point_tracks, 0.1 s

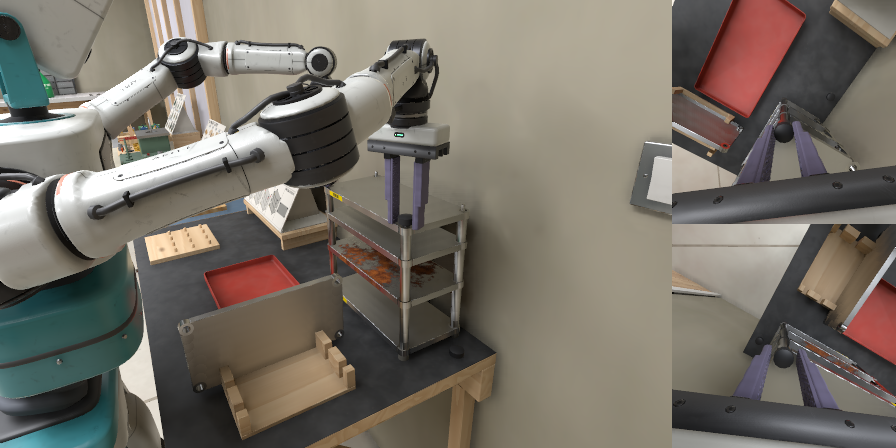R 123 -9 713, 5 92 38, -76 -21 62, 39. L -18 -107 959, 5 92 38, 38 -37 85, 28. Base. Camera 582, -5 -92 -38
0: (405.9, 150.5, 0.667)
1: (419.5, 221.2, 0.695)
2: (390.7, 214.3, 0.731)
10: (324.5, 126.9, 0.913)
11: (331.4, 175.3, 0.979)
12: (323.5, 180.9, 0.938)
base: (0.000, 0.000, 0.000)

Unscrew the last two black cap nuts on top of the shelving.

0: (406.8, 149.4, 0.667)
1: (420.3, 220.2, 0.695)
2: (391.4, 213.3, 0.731)
10: (324.5, 127.4, 0.913)
11: (332.3, 175.1, 0.984)
12: (322.4, 182.0, 0.934)
